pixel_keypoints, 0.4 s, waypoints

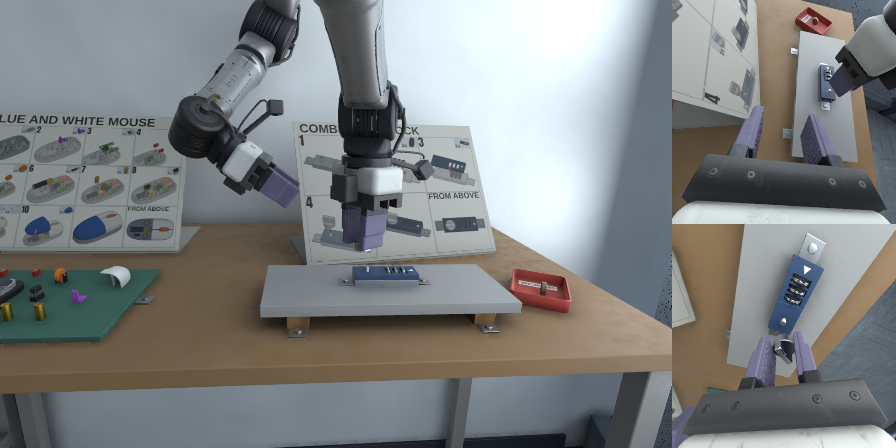R 39 19 568, -3 97 26, 61 22 -76, 25. L -81 -55 656, 80 56 22, 8 27 -96, 48. Base. Camera 275, 3 -96 -26

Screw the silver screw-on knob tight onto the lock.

R535418522526536503535541539 L390385500450456500452444500 B500500500
